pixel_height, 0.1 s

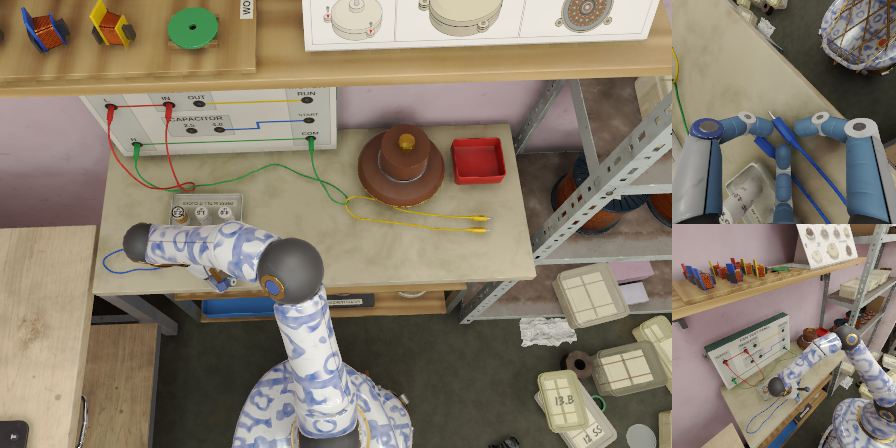R -211 1122 349, 53 84 12, -82 54 -17, 27, tips 0 -21 133, 18 10 133, -19 10 133. Base. Camera 1129, 0 93 36, 100 1 0

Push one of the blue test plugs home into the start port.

R241262001500500500499t500500501i500500500m501501500 B500500500
